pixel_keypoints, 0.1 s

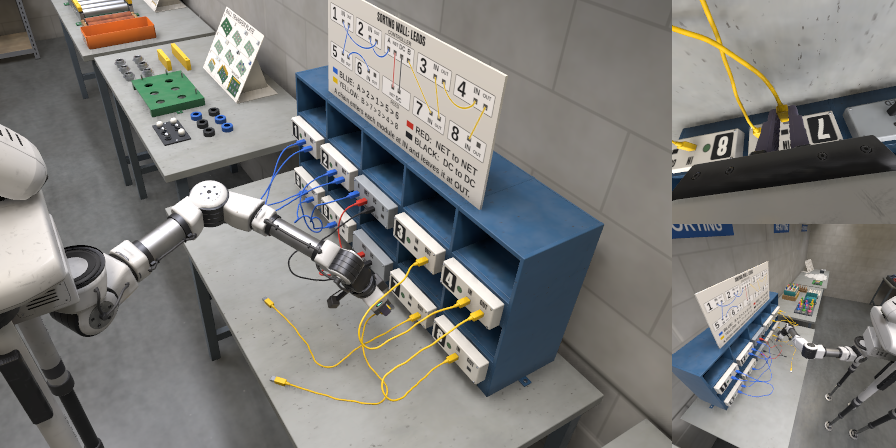R 121 216 1479, 44 53 73, -49 -53 69, 14. Base. Camera 1173, 0 -78 -62

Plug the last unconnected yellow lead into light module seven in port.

R534593501555628504550621498 B500500500
